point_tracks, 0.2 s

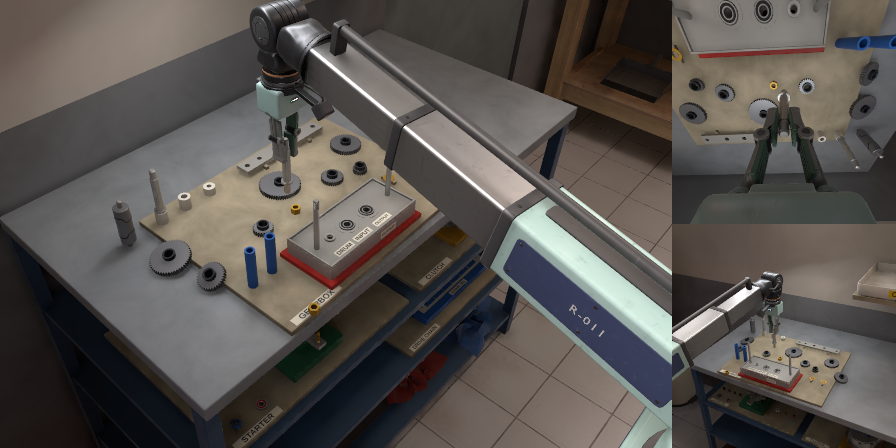R -88 -128 1136, -2 75 66, -66 48 -57, 14. Base. Camera 826, 1 -75 -66
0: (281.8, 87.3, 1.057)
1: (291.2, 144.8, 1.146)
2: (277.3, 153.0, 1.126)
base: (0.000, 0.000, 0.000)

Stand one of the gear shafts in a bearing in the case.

0: (325.4, 91.3, 1.049)
1: (330.4, 149.7, 1.136)
2: (319.7, 156.5, 1.120)
